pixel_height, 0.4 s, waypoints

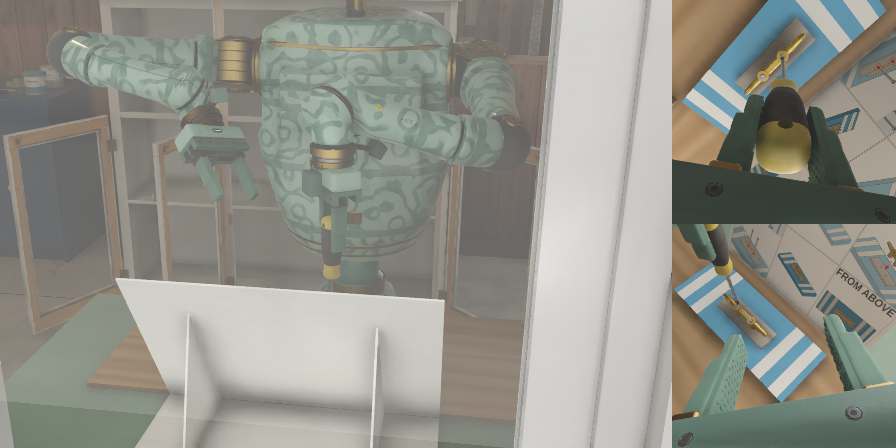R -163 390 1237, 43 65 -62, -70 -20 -69, 60. L -4 444 1164, 0 100 -1, 39 -1 -92, 32. Base. Camera 681, 0 34 94, 100 0 0

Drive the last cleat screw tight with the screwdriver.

R234191292 L333238238500395501490
